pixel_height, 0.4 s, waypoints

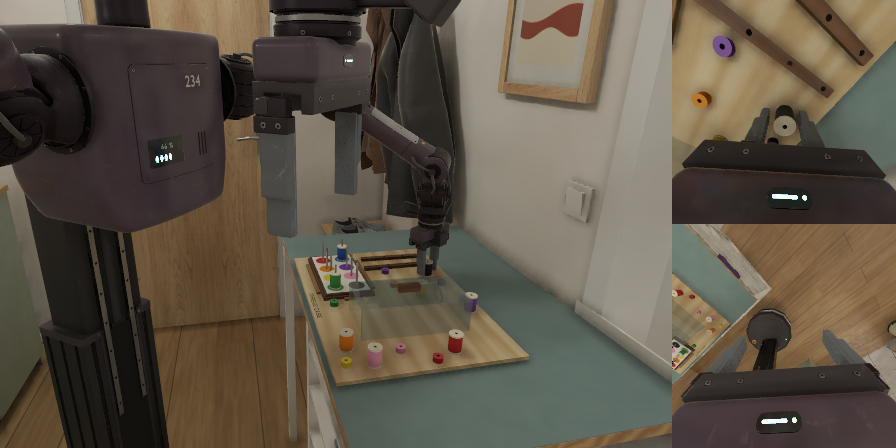R -13 108 368, 0 100 0, -40 0 -92, 110. L 248 526 1133, 0 100 1, 75 0 67, 40. Base. Camera 559, 0 34 94, 100 -1 0

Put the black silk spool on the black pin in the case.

R318197451 L426267033500500500460 B500500500
